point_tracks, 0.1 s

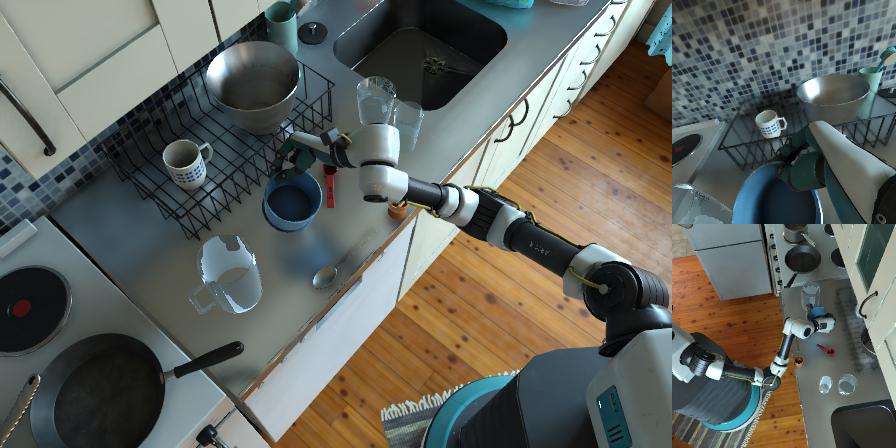R -113 -95 1095, -66 64 39, -48 -76 43, 0, tips 13 41 124, 24 50 125, 7 54 125, -10 40 59, -21 40 53. Camera 1972, -1 -48 -88
0: (317.2, 131.9, 1.048)
1: (279.8, 178.4, 1.091)
2: (275.4, 171.0, 1.100)
3: (0.013, 0.041, 0.124)
4: (0.024, 0.050, 0.125)
5: (0.007, 0.054, 0.125)
6: (-0.010, 0.040, 0.059)
7: (-0.021, 0.040, 0.053)

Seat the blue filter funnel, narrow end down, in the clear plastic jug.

0: (314.3, 114.0, 0.996)
1: (275.2, 163.5, 1.039)
2: (270.7, 155.9, 1.048)
3: (0.021, 0.078, 0.102)
4: (0.019, 0.034, 0.117)
5: (0.005, 0.036, 0.114)
6: (-0.010, 0.041, 0.057)
7: (-0.021, 0.041, 0.052)
